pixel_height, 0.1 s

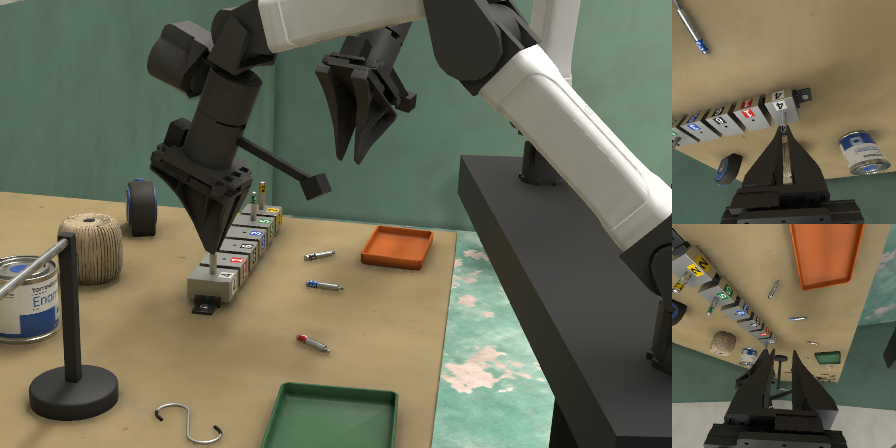R 32 318 1218, -36 77 -52, 83 0 -56, 24. L -122 391 1071, -33 94 14, -35 1 -94, 7. Camera 461, 1 32 95, 100 -4 0

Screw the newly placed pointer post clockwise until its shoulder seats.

R350152143500500500500 L214242070496550503493
